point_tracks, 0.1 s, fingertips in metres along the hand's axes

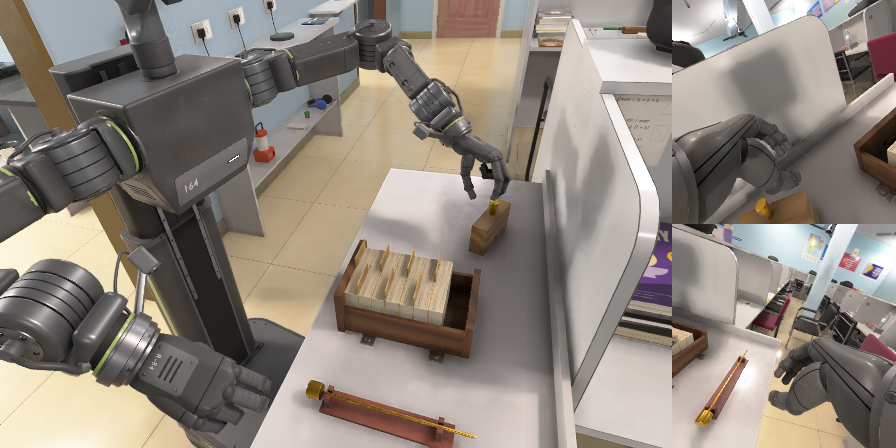R -93 173 431, 37 53 76, 83 17 -52, 16, tips 13 25 104, 20 54 105, 5 54 105, -8 34 56, -18 33 50. L 282 -58 777, 13 96 24, -80 -4 60, 27, tips 13 -20 104, 20 -59 106, 6 -60 106, -8 -34 55, -18 -33 50. Base. Camera 598, -8 -80 -59
0: (169.9, 354.0, 0.340)
1: (235.2, 380.1, 0.441)
2: (259.7, 392.9, 0.422)
3 thumb: (0.013, 0.025, 0.104)
4 index: (0.020, 0.054, 0.105)
5 middle: (0.005, 0.054, 0.105)
6 ring: (-0.008, 0.034, 0.056)
7 little: (-0.018, 0.033, 0.050)
10: (480.0, 128.6, 0.749)
11: (470.3, 192.8, 0.791)
12: (495.6, 192.7, 0.763)
13 thumb: (0.013, -0.020, 0.104)
14 index: (0.020, -0.059, 0.106)
15 middle: (0.006, -0.060, 0.106)
16 ring: (-0.008, -0.034, 0.055)
17 little: (-0.018, -0.033, 0.050)
base: (0.000, 0.000, 0.000)

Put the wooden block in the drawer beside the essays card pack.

0: (170.2, 353.7, 0.340)
1: (235.3, 379.9, 0.441)
2: (259.9, 392.8, 0.422)
5 middle: (0.005, 0.053, 0.105)
7 little: (-0.017, 0.033, 0.050)
10: (490.0, 121.0, 0.787)
11: (481.9, 182.1, 0.832)
12: (505.4, 182.0, 0.799)
13 thumb: (0.013, -0.019, 0.104)
14 index: (0.020, -0.060, 0.106)
17 little: (-0.017, -0.033, 0.050)
